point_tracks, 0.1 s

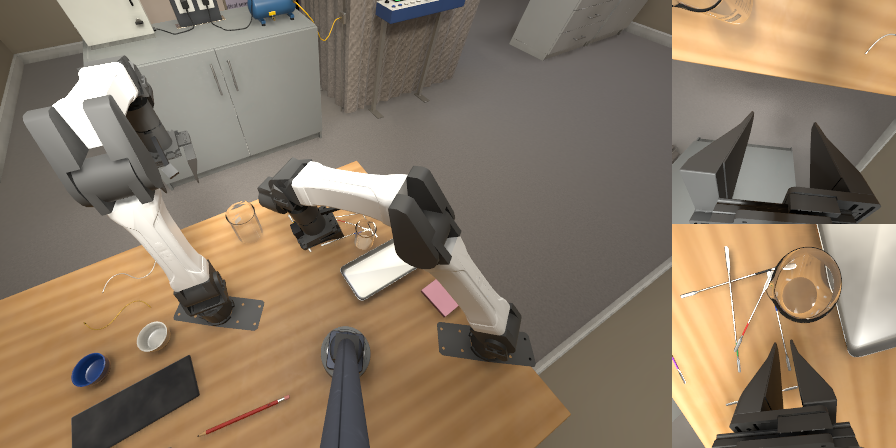R 10 22 699, 24 45 86, 37 78 -51, 17. L -389 -101 672, -2 55 84, -90 36 -26, 75. Camera 1453, 0 -56 -83
0: (326.3, 208.6, 0.596)
1: (336.0, 225.7, 0.709)
2: (341.5, 237.0, 0.690)
10: (153.4, 144.6, 0.572)
11: (159.3, 188.8, 0.660)
12: (199.0, 176.5, 0.685)

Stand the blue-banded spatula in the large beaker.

0: (325.0, 212.1, 0.608)
1: (334.9, 228.2, 0.720)
2: (340.2, 239.4, 0.702)
10: (153.5, 144.6, 0.572)
11: (159.3, 188.8, 0.660)
12: (199.1, 176.5, 0.685)
